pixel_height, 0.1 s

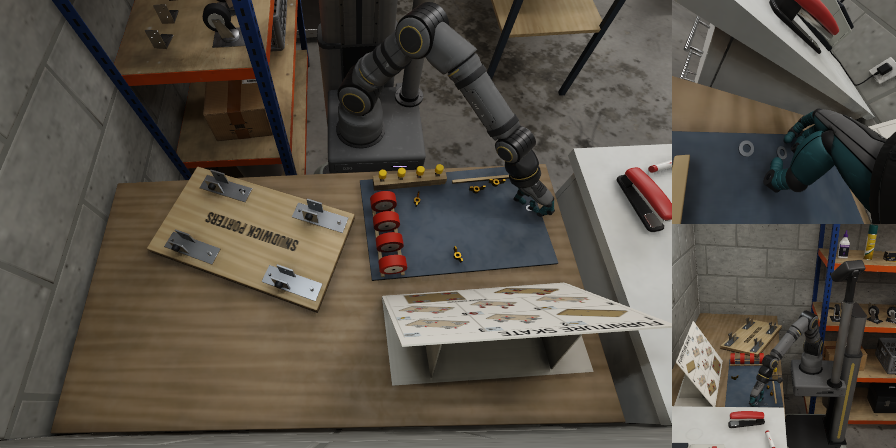R 441 884 464, 0 100 0, 76 0 -65, 15, tips 14 20 90, 14 58 91, 6 37 62. Base. Camera 890, -5 90 44, 100 5 0

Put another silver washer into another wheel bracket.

R528208004500500500495t500505501i500496501m500500499 B500500500
